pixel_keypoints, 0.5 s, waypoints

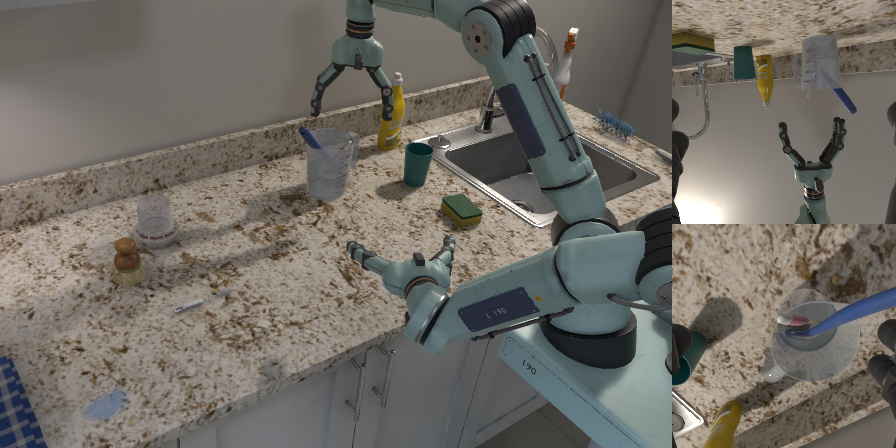R 36 -265 1508, -8 81 58, -100 -10 0, 142, tips 0 -83 177, 15 82 178, -15 81 178. L 125 49 1237, -9 -35 93, -99 -2 -10, 152, tips 0 92 176, 15 -91 178, -15 -91 178. Camera 897, 8 -82 -57

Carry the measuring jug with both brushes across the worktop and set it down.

R552249449583333451507323451t500499500i500500500m500500500 L577577500520536500609538500t500500500i500500500m500500500
